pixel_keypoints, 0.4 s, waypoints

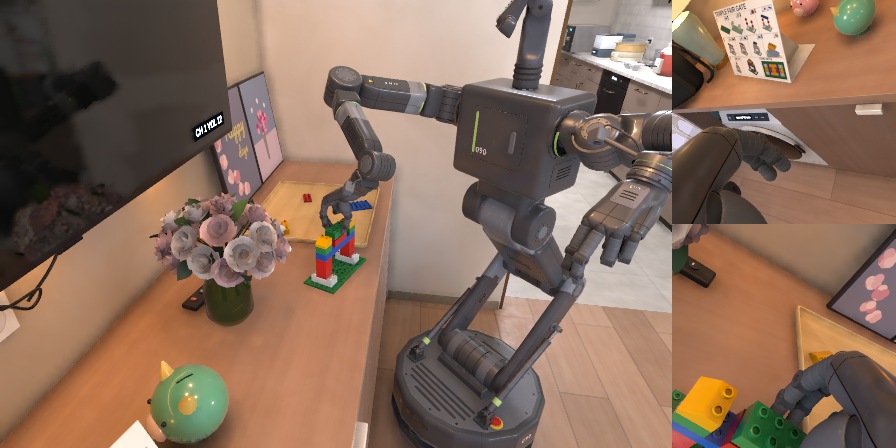R -1 11 1144, -1 88 47, -85 -26 46, 26, tips 15 25 124, 23 66 126, 6 66 124, -10 43 56, -22 42 51. L 395 63 654, 0 88 47, 84 -25 47, 77, tips 15 0 124, 24 -93 126, 6 -93 125, -10 -40 66, -21 -39 60. Base. Camera 692, 0 -88 -47

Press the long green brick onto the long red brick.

R498444499507508498491500501t500496500i500503500m500503500r500499500l500500500 L775454499766547497734573501t500500500i500499500m500500500r500500499l500500500 B500500500
